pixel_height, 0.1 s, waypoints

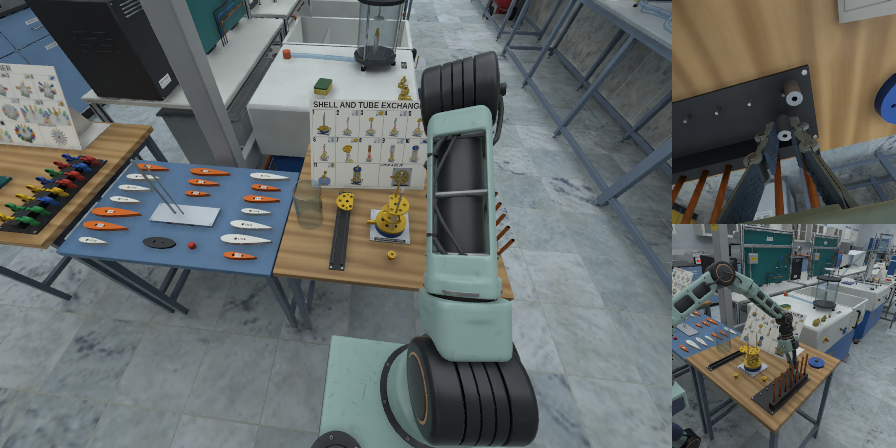R 410 652 564, 34 94 -4, 11 0 99, 17. Base. Camera 704, 0 81 59, 100 0 0

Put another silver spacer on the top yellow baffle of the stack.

R457192104500501500491 B500500500
